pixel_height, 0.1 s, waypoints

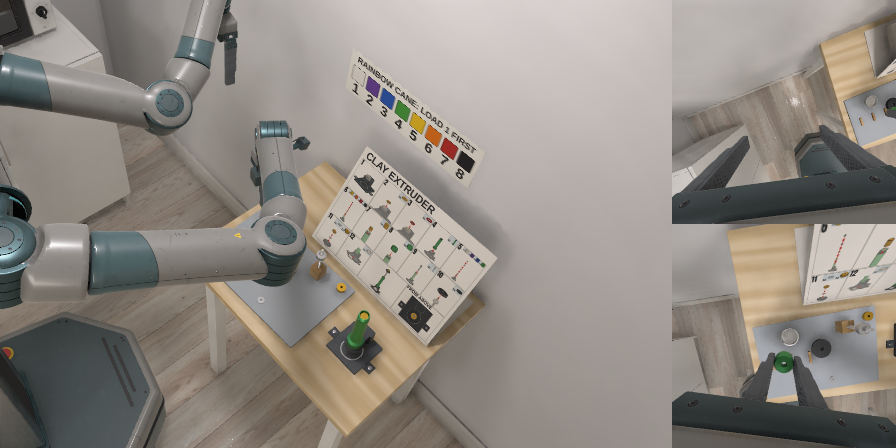R 3 1287 947, 1 100 0, 46 0 -89, 34. L -152 1124 1271, 0 100 0, 52 0 -85, 128. Base. Camera 1434, 11 81 58, 99 -13 0

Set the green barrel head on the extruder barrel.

R295219212499500500495 L217061310500500500500 B500500500
